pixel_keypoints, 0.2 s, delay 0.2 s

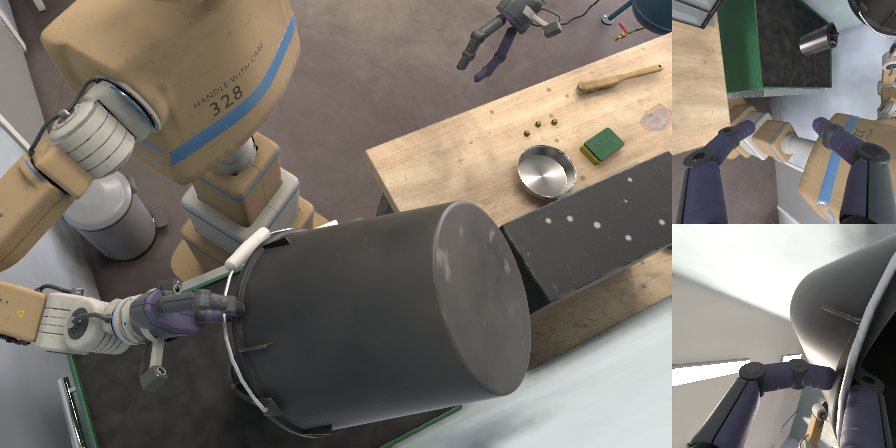R -102 82 563, 86 -22 -45, 50 33 80, 0, tips 0 31 105, 0 45 149. L 251 -284 941, -57 73 38, -59 -4 -81, 60, tips 0 39 146, 0 -38 146. Camera 1089, 5 -39 -92

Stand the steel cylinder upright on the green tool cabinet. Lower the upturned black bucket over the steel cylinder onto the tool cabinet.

R292672535342645513356648510t500505491i500470496 L680181500625257498643278502t500500500i500500501
